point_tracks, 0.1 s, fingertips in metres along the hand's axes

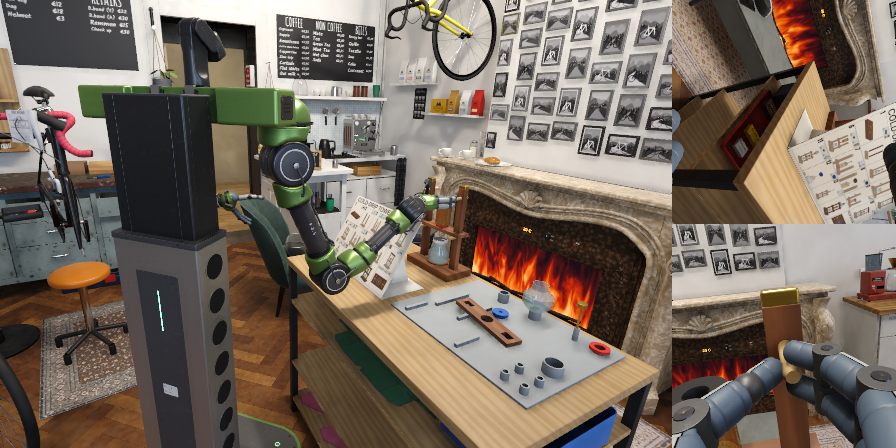R 424 -91 1415, 92 -11 37, 39 30 -87, 0, tips 0 -8 146, 12 8 147, -12 8 146. L -362 -63 1709, 86 31 42, 50 -71 -51, 126, tips 0 75 145, 12 -74 147, -12 -74 147. Base. Camera 657, 2 -95 -31
0: (422.8, 201.2, 1.370)
1: (448.3, 197.7, 1.424)
2: (451.8, 199.0, 1.406)
3 thumb: (0.000, -0.008, 0.146)
4 index: (0.012, 0.008, 0.147)
5 middle: (-0.012, 0.008, 0.146)
10: (227.3, 199.9, 1.659)
11: (260.1, 196.6, 1.672)
12: (247.3, 220.4, 1.746)
13 thumb: (0.000, 0.075, 0.145)
14 index: (0.012, -0.074, 0.147)
15 middle: (-0.012, -0.074, 0.147)
base: (0.000, 0.000, 0.000)

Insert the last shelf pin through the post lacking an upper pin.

0: (425.6, 200.9, 1.375)
1: (450.9, 197.4, 1.429)
2: (454.5, 198.7, 1.411)
3 thumb: (0.000, -0.005, 0.144)
4 index: (0.012, 0.004, 0.145)
5 middle: (-0.012, 0.004, 0.145)
10: (227.3, 199.9, 1.659)
11: (260.1, 196.7, 1.672)
12: (247.3, 220.4, 1.746)
